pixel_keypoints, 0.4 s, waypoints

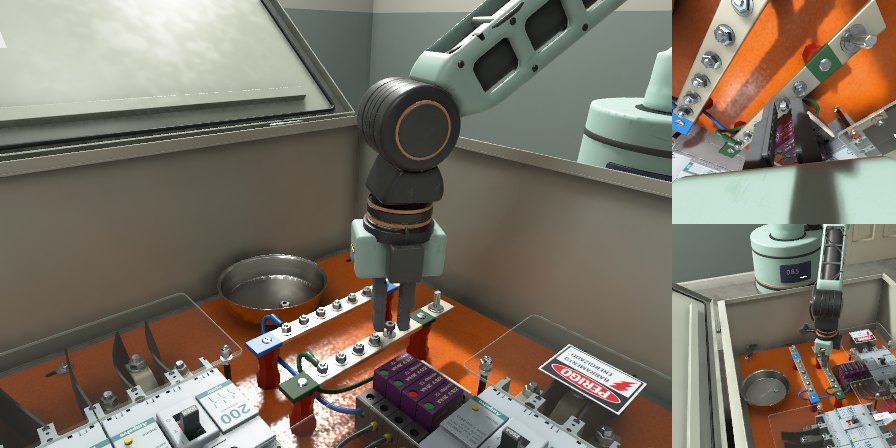R 59 121 509, -2 92 39, 100 -2 9, 15. Camera 1005, 2 -92 -39

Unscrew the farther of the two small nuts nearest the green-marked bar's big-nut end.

R560514499541657514564668484
